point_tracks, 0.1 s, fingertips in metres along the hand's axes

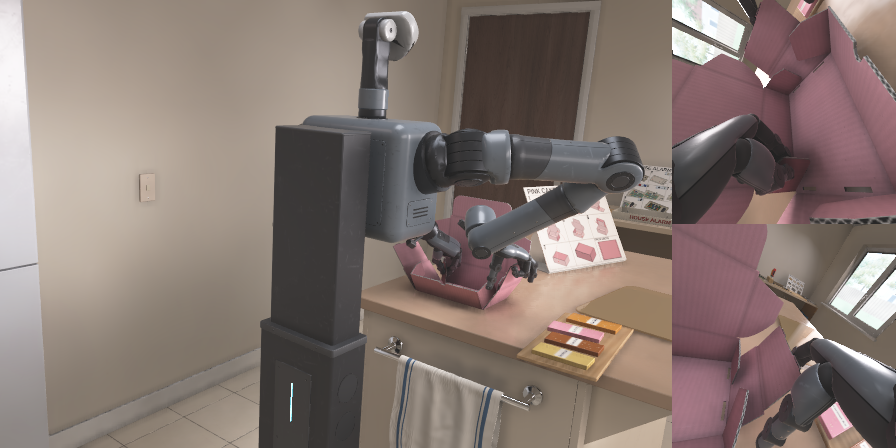R 454 147 1582, 6 90 42, 94 -19 27, 96, tips 17 -11 122, 29 105 124, 6 105 124, -13 41 66. L 329 140 1807, 5 79 61, -98 -8 19, 0, tips 17 -39 123, 24 -52 125, 6 -50 124, -14 -43 56. Base. Camera 557, 5 -98 -22
0: (511.1, 238.4, 1.531)
1: (488.7, 284.0, 1.566)
2: (527.1, 274.6, 1.598)
3 thumb: (0.017, -0.011, 0.122)
4 index: (0.029, 0.105, 0.124)
5 middle: (0.006, 0.105, 0.124)
6 ring: (-0.013, 0.041, 0.066)
10: (447.5, 238.8, 1.733)
11: (441.7, 269.5, 1.808)
12: (448.4, 270.1, 1.805)
13 thumb: (0.017, -0.039, 0.123)
14 index: (0.024, -0.052, 0.125)
15 middle: (0.006, -0.050, 0.124)
16 ring: (-0.014, -0.043, 0.056)
base: (0.000, 0.000, 0.000)

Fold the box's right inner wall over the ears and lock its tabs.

0: (500.3, 244.7, 1.525)
1: (484.6, 291.3, 1.569)
2: (523.4, 276.2, 1.590)
3 thumb: (0.017, -0.011, 0.123)
5 middle: (0.006, 0.105, 0.125)
10: (447.1, 241.0, 1.737)
11: (440.9, 271.7, 1.812)
12: (447.6, 272.4, 1.808)
13 thumb: (0.023, -0.074, 0.104)
14 index: (0.022, -0.032, 0.114)
15 middle: (0.006, -0.032, 0.113)
